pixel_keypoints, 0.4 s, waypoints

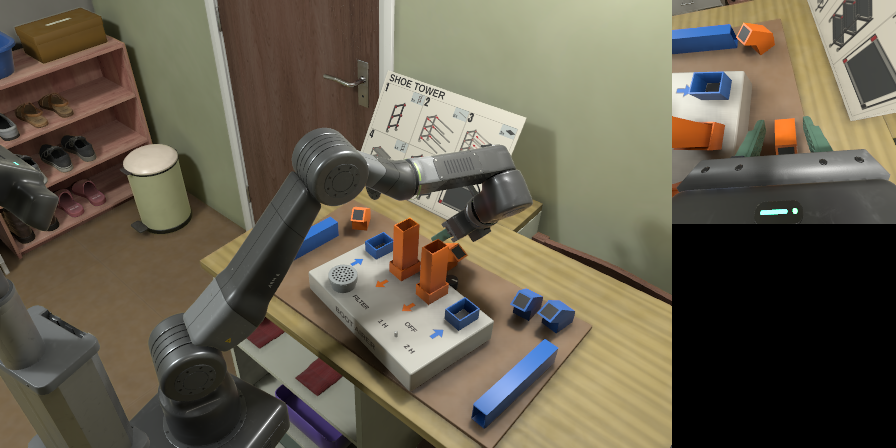R 248 21 1327, -35 33 88, 77 -43 47, 53. Base. Camera 956, -5 -78 -62

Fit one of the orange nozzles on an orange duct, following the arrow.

R637501515
